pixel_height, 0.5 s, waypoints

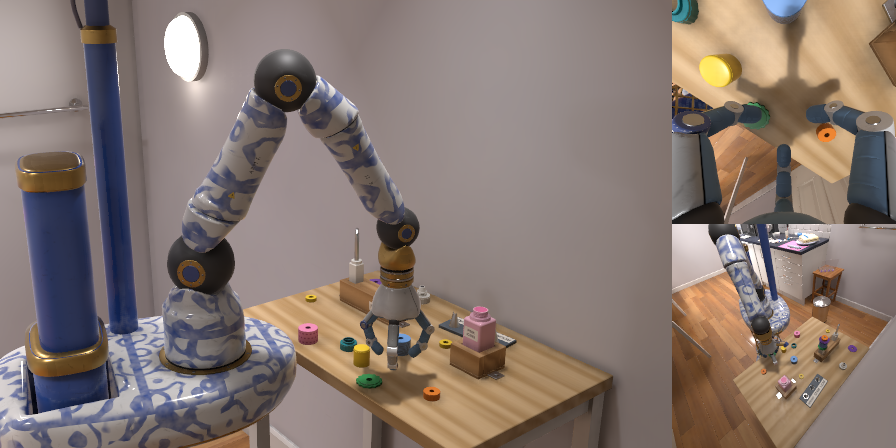R 111 676 1288, 1 100 1, 77 0 -63, 55, tips 0 -36 137, 31 17 137, -31 17 137. Base. Camera 725, 0 31 95, 100 0 0

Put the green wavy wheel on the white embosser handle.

R368362044500491501501t500500501i500500500m500500500
